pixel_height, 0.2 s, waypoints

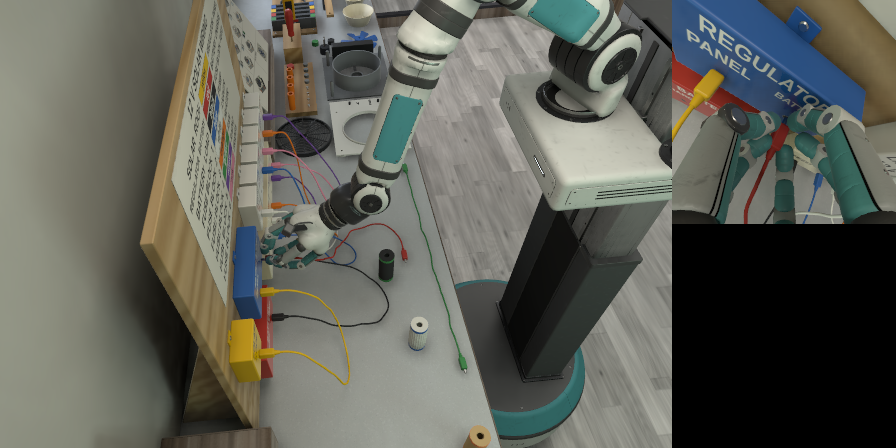R -168 798 607, -79 61 -7, 11 25 96, 22, tips 0 -19 146, 18 -6 146, 11 15 147, -11 16 147, -19 -6 147. Base. Camera 1059, -4 76 65, 100 5 0

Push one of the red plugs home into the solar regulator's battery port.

R271252261500500500497t500500500i500499500m500500500r496478491l509520492 B500500500
